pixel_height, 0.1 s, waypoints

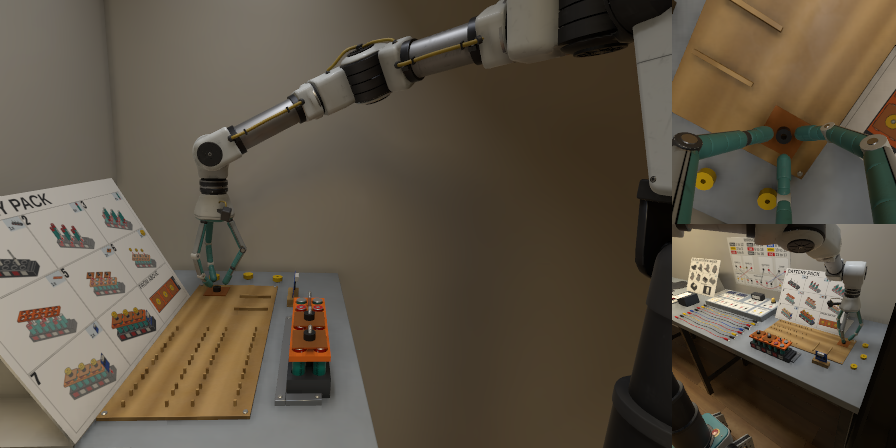R -263 315 808, 1 100 0, -100 1 -8, 26, tips 0 -19 199, 17 10 200, -17 10 200. Base. Camera 351, 1 21 98, 100 -5 0

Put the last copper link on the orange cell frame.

R216285020500501500501t500500500i500500500m500500500 B500500500
